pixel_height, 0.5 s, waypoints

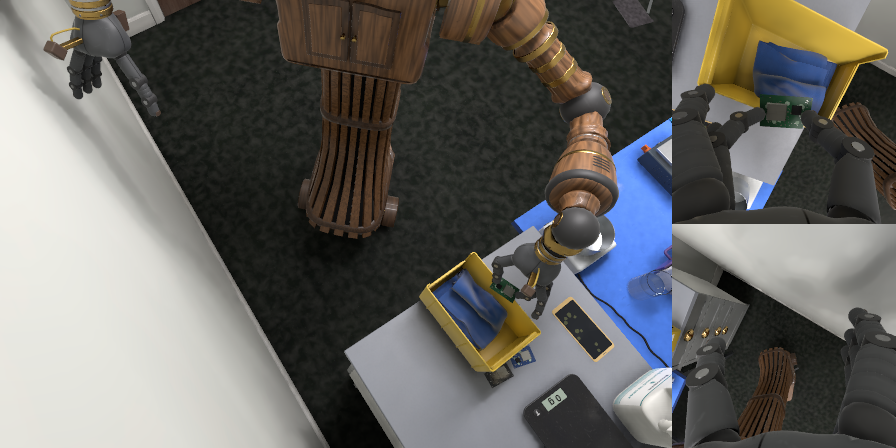R -389 698 495, -7 91 -42, -91 11 39, 126, tips 0 -75 145, 23 74 147, 0 74 147, -23 74 147. L 386 996 212, -20 95 -25, -80 -1 60, 39, tips 0 28 145, 23 -77 145, 0 -28 147, -23 -79 145. Camera 1180, 0 94 34, 100 0 0

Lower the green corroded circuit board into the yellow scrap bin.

R118095482i500500500m500500500r500500500 L483300166492535506485t500492498i500500500m500515496r500499500
